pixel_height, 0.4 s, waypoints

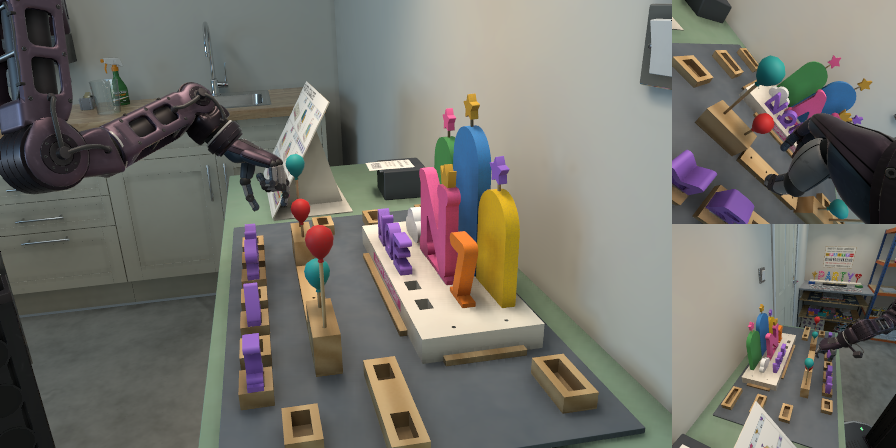R -132 308 933, 10 98 -16, 99 -7 14, 22, tips 13 15 104, 13 63 105, 5 37 62, -8 34 55, -18 32 50. Base. Camera 463, -2 36 93, 100 6 0

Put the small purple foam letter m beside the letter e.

R248215119500500501501t500500500i500500500m500500500r500500500l501500499
